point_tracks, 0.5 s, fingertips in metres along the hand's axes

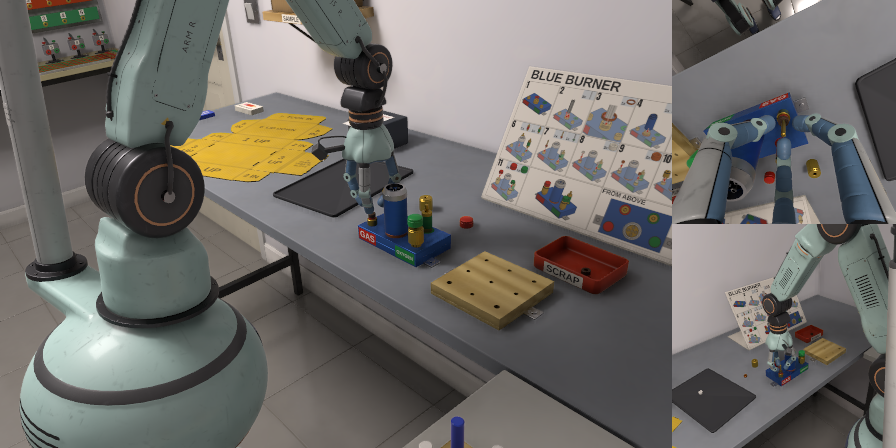R 66 -42 1073, 8 88 46, 23 -47 85, 24, tips 0 -20 147, 17 10 147, -17 10 147. Base. Camera 1404, -9 -88 -46
0: (366.5, 139.2, 1.018)
1: (368.0, 205.7, 1.055)
2: (372.3, 195.4, 1.092)
3 thumb: (0.000, -0.020, 0.147)
4 index: (0.017, 0.010, 0.147)
5 middle: (-0.017, 0.010, 0.147)
base: (0.000, 0.000, 0.000)

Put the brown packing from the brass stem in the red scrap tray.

0: (367.0, 151.1, 1.028)
1: (368.4, 216.6, 1.064)
2: (372.7, 206.0, 1.102)
4 index: (0.018, 0.010, 0.147)
